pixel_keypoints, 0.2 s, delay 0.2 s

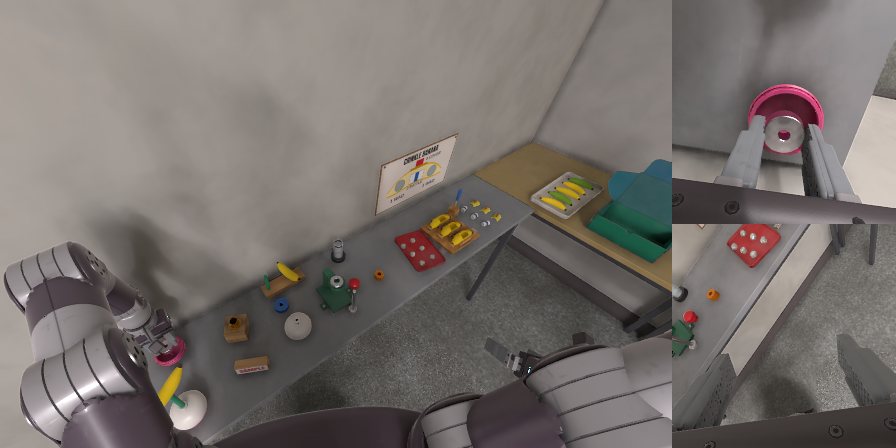R 396 287 654, -10 -2 99, 95 30 10, 94. L -477 336 809, 1 72 70, -82 41 -41, 36. Base. Camera 879, 0 -71 -70

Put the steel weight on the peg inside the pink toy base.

L310649520321687519339673513 B500500500
